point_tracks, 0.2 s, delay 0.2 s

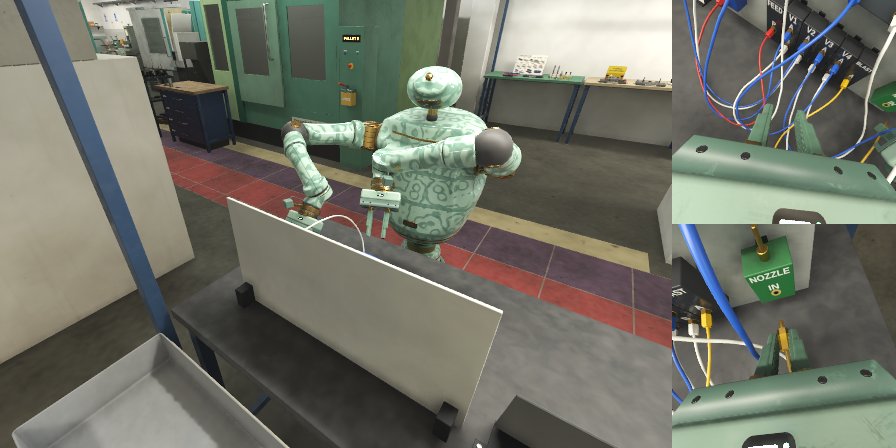R -137 87 1007, -39 92 -4, -79 -31 53, 15. L 113 27 931, -16 98 -15, -97 -12 22, 31. Base. Camera 701, -1 -86 -52
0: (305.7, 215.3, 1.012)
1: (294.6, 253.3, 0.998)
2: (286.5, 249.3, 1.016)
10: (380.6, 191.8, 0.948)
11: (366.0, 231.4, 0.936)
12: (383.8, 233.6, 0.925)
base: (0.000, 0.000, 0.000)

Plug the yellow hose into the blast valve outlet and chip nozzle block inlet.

0: (297.8, 225.3, 0.995)
1: (284.9, 263.3, 0.985)
2: (280.2, 260.9, 0.995)
10: (385.2, 189.1, 0.948)
11: (372.0, 229.1, 0.935)
12: (390.0, 230.8, 0.925)
